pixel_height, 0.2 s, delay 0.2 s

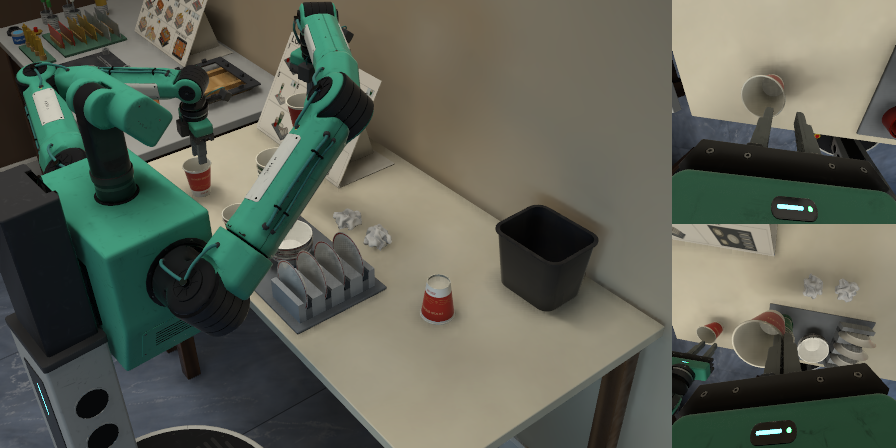R -89 868 1662, -10 99 7, 81 12 -58, 2. L -393 1054 1766, -7 99 10, 50 12 -86, 30. Camera 1191, -3 59 81, 100 5 0

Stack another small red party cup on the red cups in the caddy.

R276099370501470501498 L198154137501500500500
